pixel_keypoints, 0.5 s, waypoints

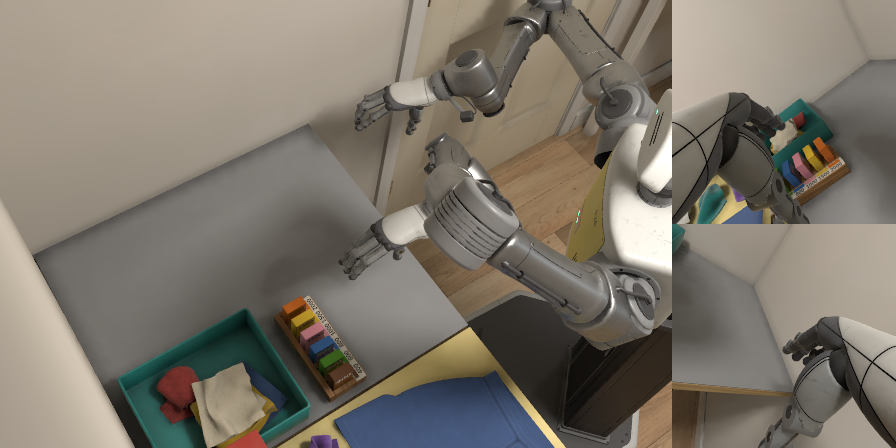R 109 -211 1755, -37 50 78, -93 -14 -35, 104, tips 9 -10 133, 25 113 135, 6 112 136, -12 113 131. L 69 63 1513, -39 62 68, 79 -16 59, 104, tips 9 10 133, 25 -112 135, 7 -113 135, -11 -113 132. Base. Camera 1504, 6 -52 -85

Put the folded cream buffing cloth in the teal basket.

R572305500t500500500i500500500m500500500r500500500 L565489501561540501512556501t500500500i500500501m500500500r500500500 B500500500
